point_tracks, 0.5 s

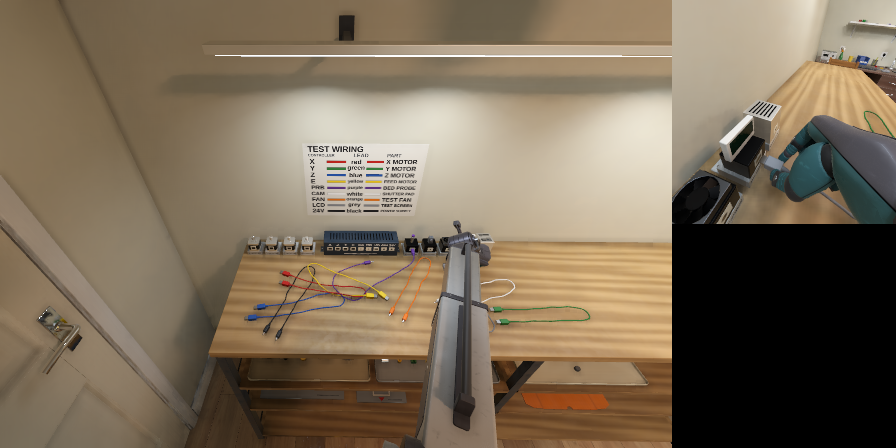R 504 119 1128, -1 34 94, 100 1 0, 0, tips 16 36 122, 16 63 122, 7 33 71, -8 29 65, -17 31 57. Base. Camera 1704, 0 -77 -64
0: (483.7, 246.0, 1.015)
1: (465.9, 254.6, 1.128)
2: (471.2, 254.6, 1.128)
3: (0.016, 0.036, 0.122)
4: (0.016, 0.063, 0.122)
5: (0.007, 0.033, 0.071)
6: (-0.008, 0.029, 0.065)
7: (-0.017, 0.031, 0.057)
base: (0.000, 0.000, 0.000)

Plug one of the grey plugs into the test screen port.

0: (483.0, 244.5, 1.020)
1: (465.4, 253.1, 1.133)
2: (470.6, 253.2, 1.133)
3: (0.017, 0.044, 0.120)
4: (0.016, 0.055, 0.120)
5: (0.007, 0.032, 0.072)
6: (-0.009, 0.029, 0.063)
7: (-0.016, 0.030, 0.059)
